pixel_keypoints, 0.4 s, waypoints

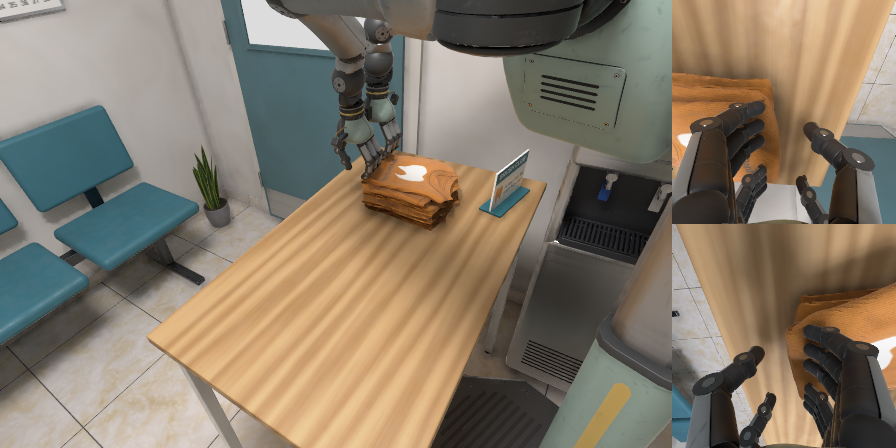R 114 -209 1081, 5 82 57, 82 29 -49, 45, tips 0 -32 144, 23 30 146, 0 30 147, -23 30 146. L 59 -149 1020, 14 76 64, -81 -28 51, 45, tips 0 32 145, 23 -30 146, 0 -30 147, -23 -30 147. Base. Camera 618, -8 -79 -61

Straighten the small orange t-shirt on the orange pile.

R553286449543354451562358454t500500500i500500500m500500500r500501499 L526317434519382440541390438t500501500i500499499m500500499r500499500 B500500500
